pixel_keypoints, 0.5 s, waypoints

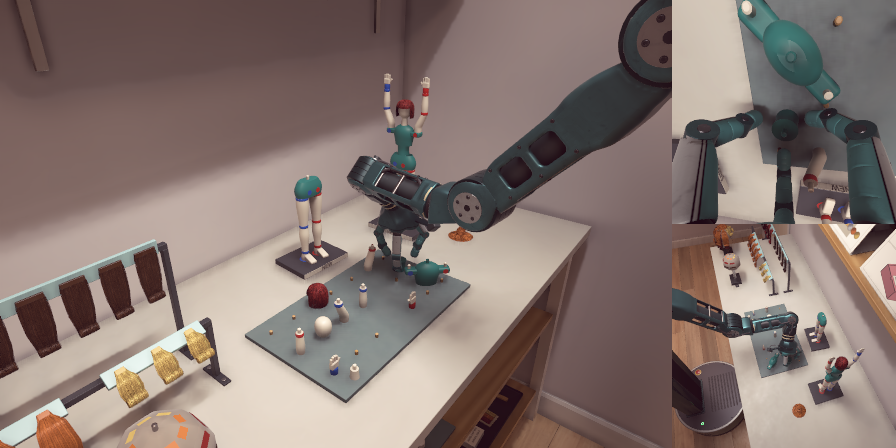R 151 76 1099, 9 84 54, -95 24 -21, 55, tips 0 -36 152, 31 18 152, -31 18 152. Base. Camera 596, -2 -90 -44

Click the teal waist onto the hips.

R561493506574551505551561507t500508499i492496499m509495498 B500500500
